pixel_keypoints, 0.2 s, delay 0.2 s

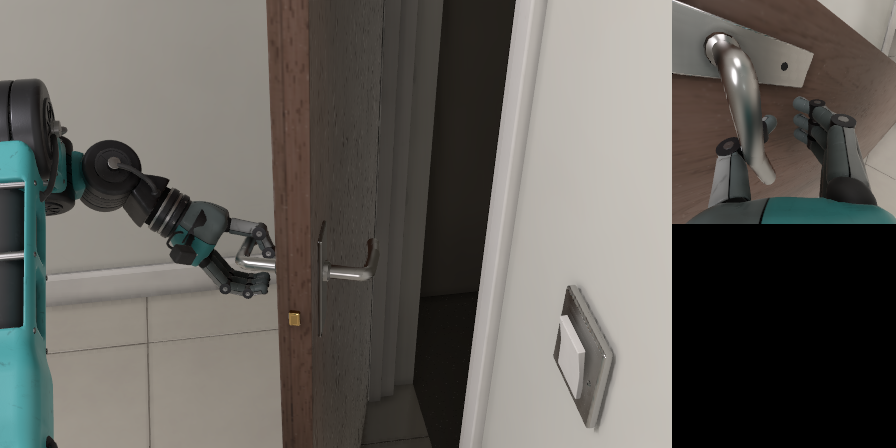R -88 58 1267, 84 51 17, -54 79 29, 17, tips 0 -15 121, 19 16 123, 0 16 123, -19 16 123. Camera 1792, 1 -79 -61

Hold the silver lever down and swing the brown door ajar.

R329475498420528499404562504t500497501i500500500m500500500r500500500
